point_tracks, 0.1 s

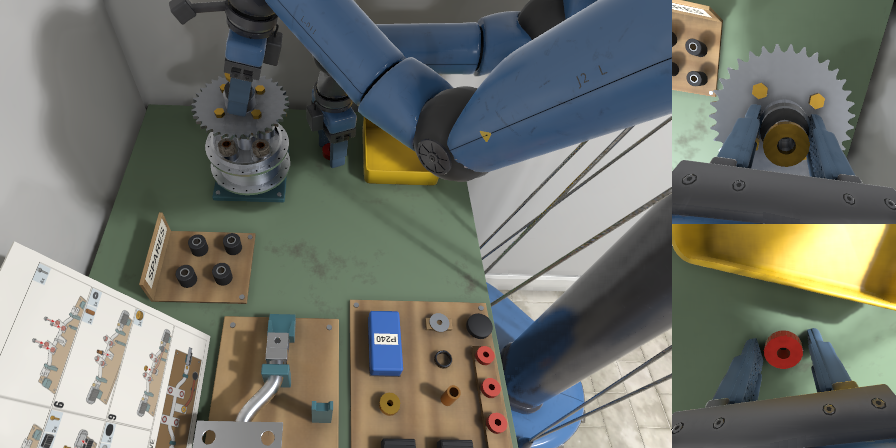R -8 -144 898, -4 56 83, 38 77 -50, 48. L -149 -201 714, -28 54 79, 1 -83 56, 48. Base. Camera 676, 4 -56 -83
0: (332.8, 101.4, 0.798)
1: (324.2, 137.3, 0.915)
2: (337.4, 161.6, 0.880)
10: (248.8, 25.5, 0.619)
11: (241.4, 79.4, 0.733)
12: (236.0, 108.5, 0.695)
base: (0.000, 0.000, 0.000)

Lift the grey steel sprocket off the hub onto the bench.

0: (333.2, 101.4, 0.798)
1: (324.5, 137.3, 0.915)
2: (337.7, 161.6, 0.880)
10: (246.5, 0.5, 0.591)
11: (238.3, 62.9, 0.702)
12: (233.5, 87.1, 0.670)
